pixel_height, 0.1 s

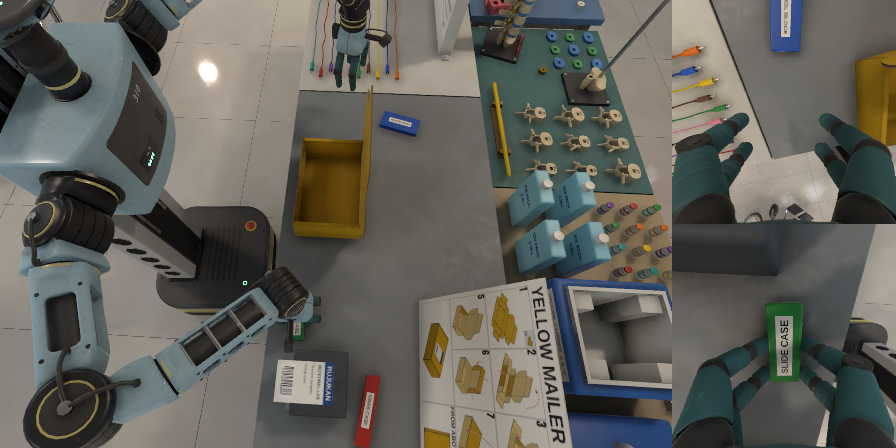R -94 810 127, 1 100 0, -100 1 0, 29, tips 19 -22 131, 19 23 131, -19 23 131, -19 -22 131. L 34 675 723, 0 100 0, -33 0 -95, 72, tips 19 44 131, 19 -44 131, -19 -44 131, -19 44 131. Base. Camera 825, -1 92 40, 100 1 0

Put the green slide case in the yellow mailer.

R295309055500499500485t500508498i500487497m500487496r500513495 L350071150500500500501t500500500i500500500m500500500r500500500 B500500500
